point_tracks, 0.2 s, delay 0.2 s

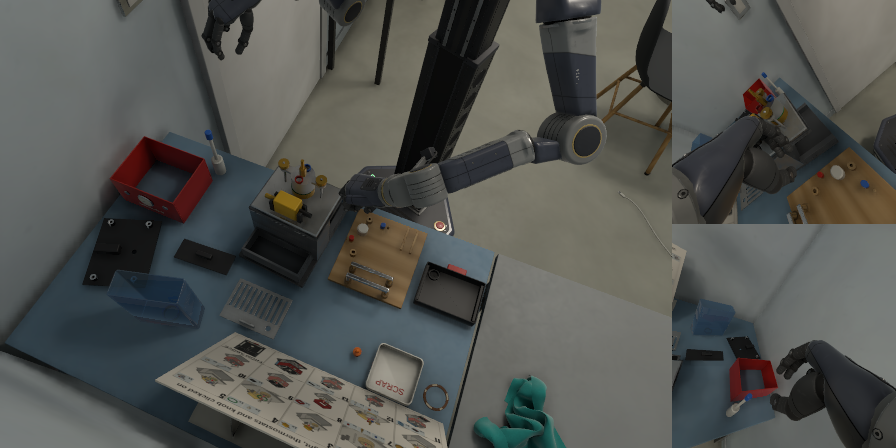R -228 -373 944, -25 58 77, -80 32 -50, 29, tips 15 24 124, 24 69 126, 7 69 125, -10 40 66, -21 39 60. L 57 -44 1020, -9 45 89, 86 49 -16, 21, tips 15 -29 124, 24 -64 126, 6 -65 125, -10 -40 66, -22 -39 60. Base. Camera 1068, 4 -48 -88
0: (232.1, -6.3, 0.851)
1: (238.7, 47.5, 0.956)
2: (217.4, 50.4, 0.931)
3: (0.015, 0.024, 0.124)
4: (0.024, 0.069, 0.126)
5: (0.007, 0.069, 0.125)
6: (-0.010, 0.040, 0.066)
7: (-0.021, 0.039, 0.060)
10: (367.6, 175.8, 0.914)
11: (367.2, 208.3, 1.017)
12: (352.0, 199.9, 1.024)
13: (0.015, -0.029, 0.124)
14: (0.024, -0.064, 0.126)
15: (0.006, -0.065, 0.125)
16: (-0.010, -0.040, 0.066)
17: (-0.022, -0.039, 0.060)
base: (0.000, 0.000, 0.000)

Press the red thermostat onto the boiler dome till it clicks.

0: (231.8, -6.2, 0.851)
1: (238.5, 47.6, 0.956)
2: (217.2, 50.5, 0.931)
3: (0.015, 0.025, 0.124)
4: (0.024, 0.070, 0.125)
5: (0.007, 0.069, 0.126)
6: (-0.010, 0.041, 0.066)
10: (367.9, 200.9, 0.994)
11: (367.2, 228.1, 1.098)
12: (352.2, 221.9, 1.102)
13: (0.016, -0.029, 0.124)
14: (0.024, -0.065, 0.126)
16: (-0.010, -0.040, 0.065)
17: (-0.021, -0.039, 0.060)
